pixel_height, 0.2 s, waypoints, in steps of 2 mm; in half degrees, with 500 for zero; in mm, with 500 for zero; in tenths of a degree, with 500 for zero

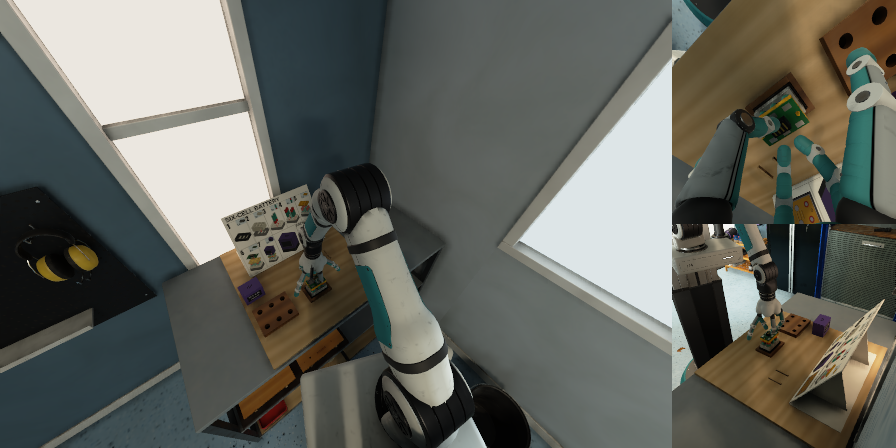R -89 818 524, -3 100 1, -59 -2 81, 27, tips 0 -22 146, 100 -33 139, 12 18 146, -12 17 146, -100 -32 139. Base. Camera 1739, 0 70 71, 100 0 0

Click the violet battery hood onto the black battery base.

R302274466500500500517t500490501i510497493m507508501r493508501l491497494 B500500500
